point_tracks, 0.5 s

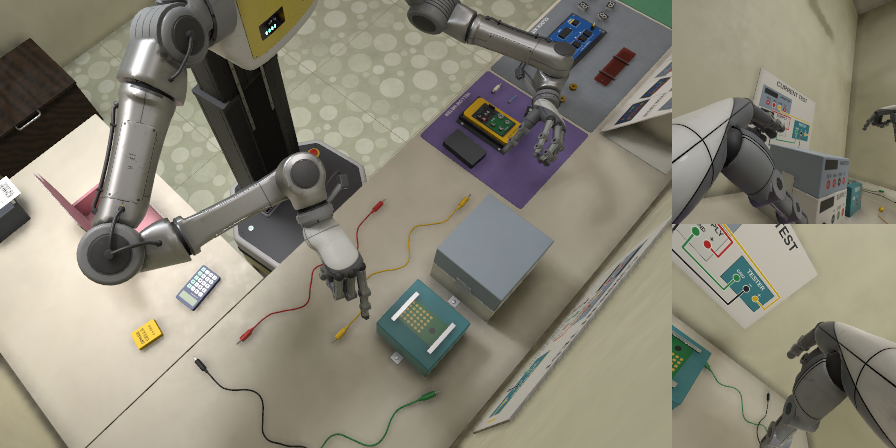R 17 125 977, 2 78 63, 56 51 -65, 73, tips 9 -10 133, 17 112 134, 6 47 80, -11 43 71. L 428 -170 1223, -61 79 2, -33 -28 90, 104, tips 9 10 133, 25 -112 135, 6 -113 135, -11 -113 131. Camera 1234, -7 -42 -91
0: (343.6, 242.0, 0.901)
1: (330.2, 276.3, 1.007)
2: (359.2, 306.8, 0.946)
3: (0.009, -0.010, 0.133)
4: (0.017, 0.112, 0.134)
5: (0.006, 0.047, 0.080)
6: (-0.011, 0.043, 0.071)
10: (553.6, 107.7, 1.220)
11: (504.4, 145.0, 1.278)
12: (539.3, 153.6, 1.167)
13: (0.009, 0.010, 0.133)
14: (0.025, -0.112, 0.135)
15: (0.006, -0.113, 0.135)
16: (-0.011, -0.113, 0.131)

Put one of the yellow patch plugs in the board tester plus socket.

0: (335.7, 252.6, 0.967)
1: (307.9, 278.7, 1.068)
2: (341.2, 308.6, 1.030)
10: (553.7, 107.7, 1.220)
11: (504.5, 145.0, 1.278)
12: (539.5, 153.6, 1.167)
15: (0.007, -0.113, 0.135)
